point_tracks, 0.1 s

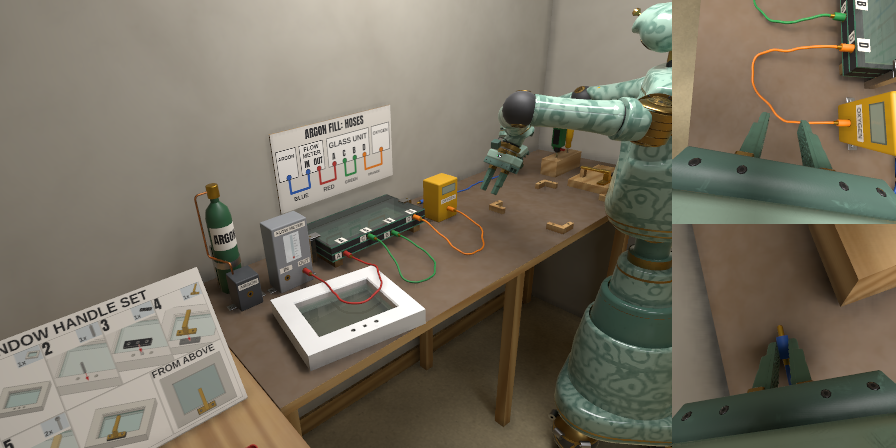R 812 -264 2066, 45 59 67, 51 46 -73, 14. L 502 -115 1518, -38 90 20, -43 -36 83, 38. Base. Camera 749, -9 -90 -43
0: (512.5, 144.7, 1.985)
1: (514.7, 162.2, 2.078)
2: (520.7, 164.9, 2.054)
10: (505.2, 153.4, 1.494)
11: (482.5, 185.1, 1.542)
12: (495.0, 190.4, 1.494)
base: (0.000, 0.000, 0.000)

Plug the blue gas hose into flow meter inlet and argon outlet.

0: (514.9, 137.1, 1.963)
1: (518.5, 155.8, 2.050)
2: (522.2, 157.3, 2.036)
10: (504.2, 152.5, 1.510)
11: (481.6, 183.7, 1.560)
12: (493.6, 189.1, 1.511)
